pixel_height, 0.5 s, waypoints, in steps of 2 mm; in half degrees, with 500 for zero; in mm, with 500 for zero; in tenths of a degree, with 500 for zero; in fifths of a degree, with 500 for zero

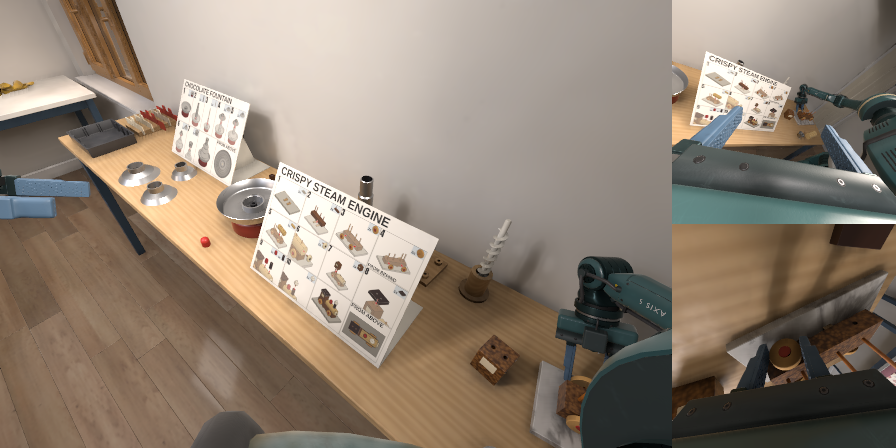R 474 611 247, -4 84 -54, 79 -30 -53, 42. L -326 220 298, 91 27 31, 40 -39 -83, 110. Base. Head -17 41. Camera 1431, 0 66 75, 100 0 0

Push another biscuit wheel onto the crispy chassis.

R585384411499499500493 L061196606 B500500500 E500500
